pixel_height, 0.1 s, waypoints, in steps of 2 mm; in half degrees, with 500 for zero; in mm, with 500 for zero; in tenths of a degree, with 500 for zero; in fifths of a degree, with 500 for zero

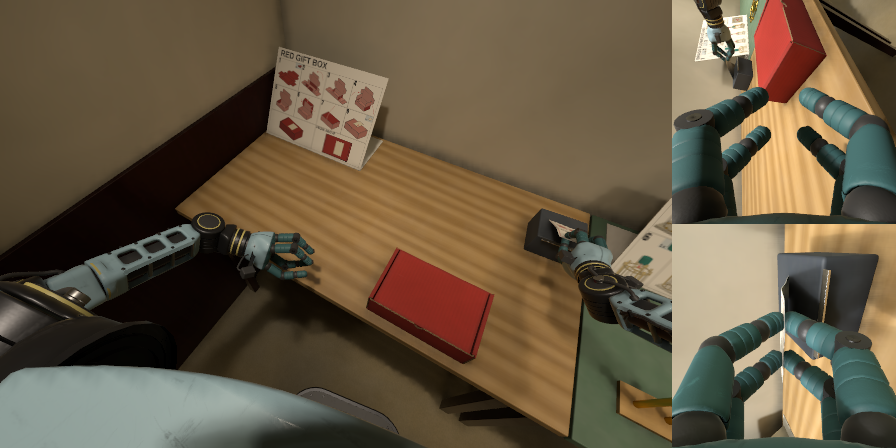R 580 587 364, 43 42 80, -20 91 -37, 0, tips 18 -6 130, 19 6 130, -19 4 130, -19 -7 130. L -72 585 310, 93 34 -14, -37 88 -30, 23, tips 19 19 131, 19 -20 131, -19 -19 131, -19 20 131. Base. Head 20 54. Camera 1475, 0 81 58, 100 0 0

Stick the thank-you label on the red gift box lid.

R582235457500500500500t500510495i500487493m500486492r500514493 L304261445500500500501t500500500i500500500m500500500r500500500 B500500501 E498500
